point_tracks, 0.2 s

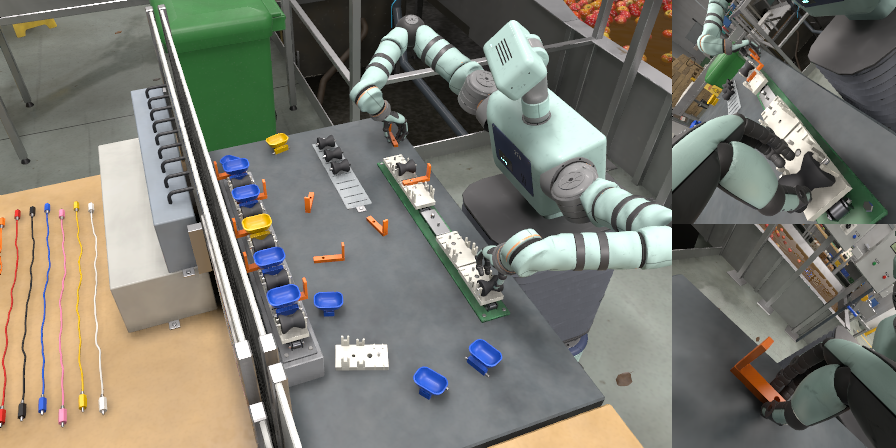R 178 -262 1810, 2 73 68, 96 -19 18, 11, tips 13 26 105, 18 50 106, 3 50 106. L 338 118 1290, 2 73 68, 34 64 -69, 31, tips 13 -18 104, 18 -60 106, 4 -62 105. Base. Camera 1904, -2 -73 -68
0: (394.9, 103.8, 1.728)
1: (388.2, 138.6, 1.807)
2: (397.8, 136.9, 1.813)
3: (0.013, 0.026, 0.105)
4: (0.018, 0.050, 0.106)
5: (0.003, 0.050, 0.106)
10: (498.9, 237.7, 1.208)
11: (495.6, 285.1, 1.273)
12: (483.6, 268.9, 1.308)
13: (0.013, -0.018, 0.104)
14: (0.018, -0.060, 0.106)
15: (0.004, -0.062, 0.105)
base: (0.000, 0.000, 0.000)

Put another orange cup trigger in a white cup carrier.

0: (395.0, 103.9, 1.728)
1: (390.0, 138.3, 1.809)
2: (396.1, 137.2, 1.812)
3: (0.014, 0.040, 0.100)
4: (0.017, 0.042, 0.102)
5: (0.003, 0.047, 0.103)
10: (490.9, 222.7, 1.206)
11: (487.1, 271.5, 1.269)
12: (476.6, 254.4, 1.307)
13: (0.013, -0.016, 0.104)
14: (0.018, -0.063, 0.105)
